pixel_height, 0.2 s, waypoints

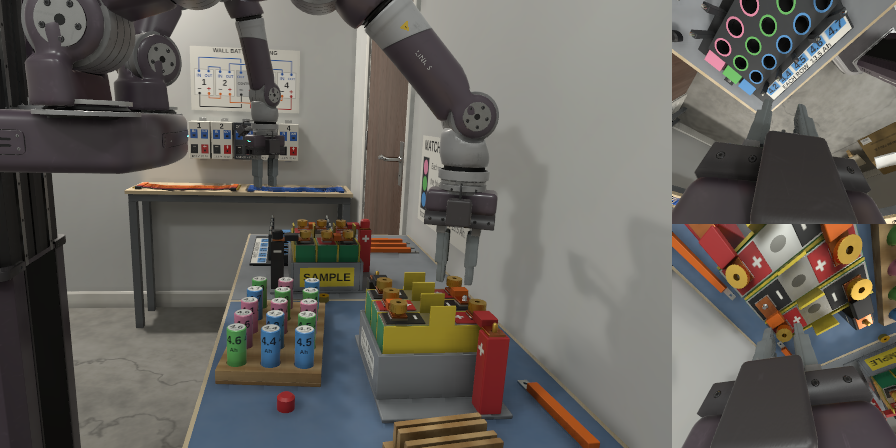R 181 215 673, 0 100 -1, -95 0 31, 28. L -182 171 1273, 0 100 0, -76 0 -65, 34. Base. Camera 349, 1 21 98, 100 -3 0

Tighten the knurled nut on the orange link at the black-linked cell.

R454272133500395501500 L264181178 B500500500
